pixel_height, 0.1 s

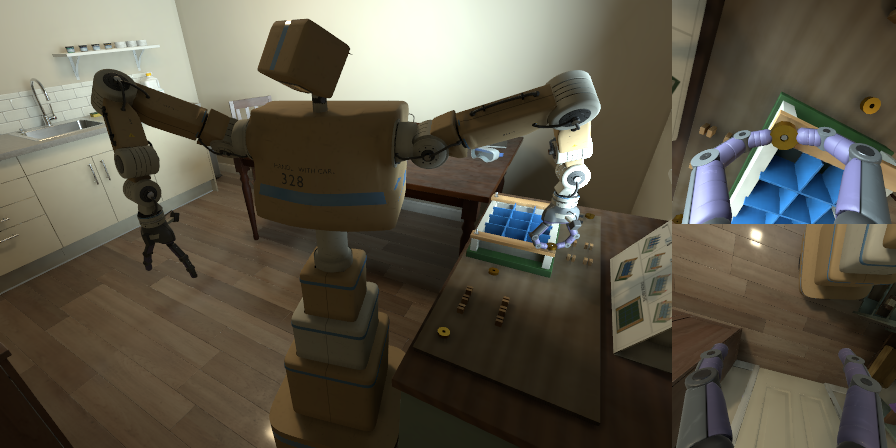R -486 565 790, 0 100 0, 96 0 -29, 126, tips 0 -74 146, 0 74 147. L 589 615 872, 0 100 0, -100 0 4, 23, tips 0 20 129, 0 -19 130. Base. Camera 713, -3 49 87, 100 6 0

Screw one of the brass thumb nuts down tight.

R169269148 L550248099500499500485t500491496i500514494 B500500500
